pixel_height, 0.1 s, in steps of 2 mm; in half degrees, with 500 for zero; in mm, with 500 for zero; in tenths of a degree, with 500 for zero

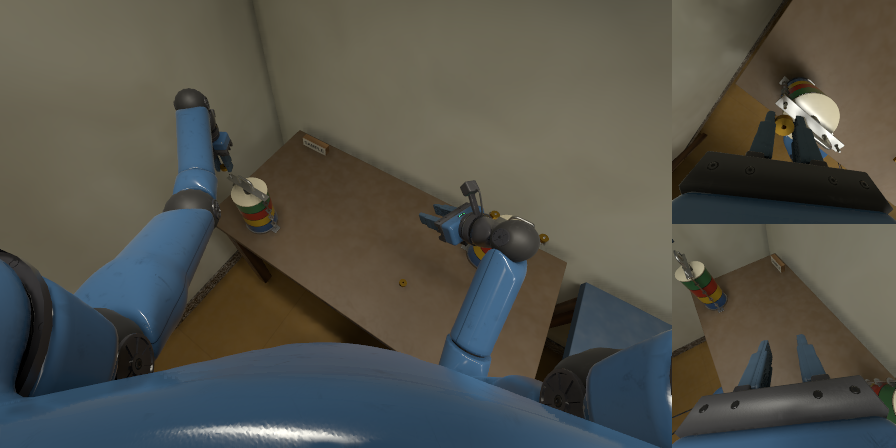R 242 589 367, -34 66 67, 85 -9 53, 36. L -357 667 596, 0 100 0, 100 0 -6, 26. Base. Camera 1697, 0 87 50, 100 0 0

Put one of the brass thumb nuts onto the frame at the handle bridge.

R431213554 L224166512500500500474 B500500500
